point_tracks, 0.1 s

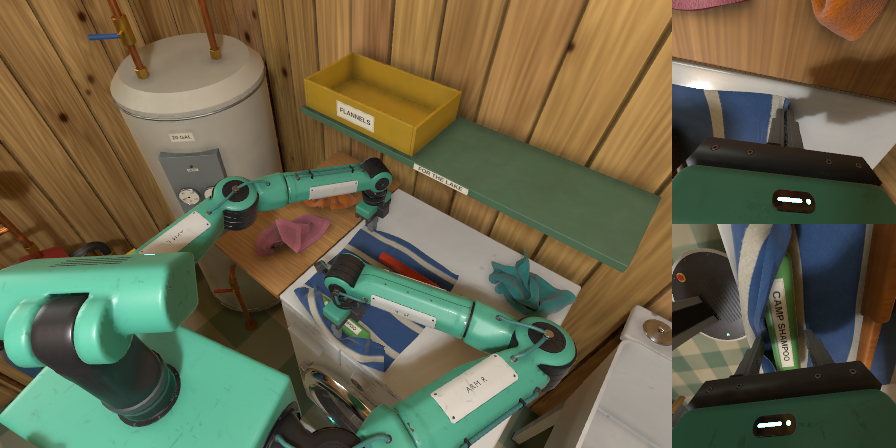R 26 244 950, 3 66 75, 65 -58 49, 59. L 110 8 1171, 3 66 75, 65 -58 49, 2. Base. Camera 899, -3 -66 -75
0: (345.1, 296.6, 0.860)
1: (335.3, 333.4, 0.930)
2: (355.6, 310.6, 0.969)
10: (372.9, 197.5, 1.081)
11: (373.4, 223.4, 1.176)
12: (369.0, 227.6, 1.165)
base: (0.000, 0.000, 0.000)

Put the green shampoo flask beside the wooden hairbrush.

0: (344.8, 296.6, 0.860)
1: (335.2, 333.3, 0.931)
2: (355.3, 310.7, 0.969)
10: (372.9, 197.6, 1.081)
11: (373.2, 223.6, 1.176)
12: (369.2, 227.5, 1.166)
